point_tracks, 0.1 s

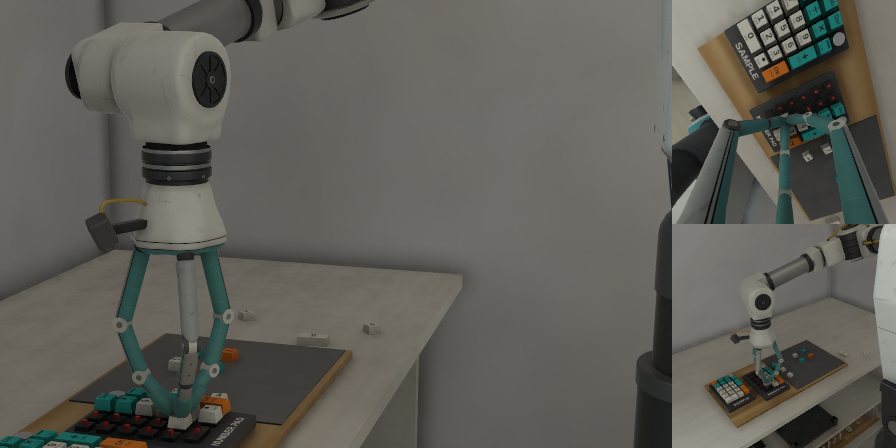R -139 161 958, -1 98 19, -32 -19 93, 2, tips 0 -4 199, 8 6 200, -6 5 199. Base. Camera 399, 1 -98 -20
0: (177.7, 272.5, 0.934)
1: (182.3, 406.6, 0.947)
2: (177.7, 398.2, 0.968)
3: (0.000, -0.004, 0.199)
4: (0.008, 0.006, 0.200)
5: (-0.006, 0.005, 0.199)
base: (0.000, 0.000, 0.000)

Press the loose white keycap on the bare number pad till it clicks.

0: (177.6, 289.3, 0.939)
1: (182.4, 422.0, 0.953)
2: (178.2, 413.9, 0.972)
3: (0.000, -0.003, 0.199)
4: (0.008, 0.005, 0.200)
5: (-0.004, 0.002, 0.199)
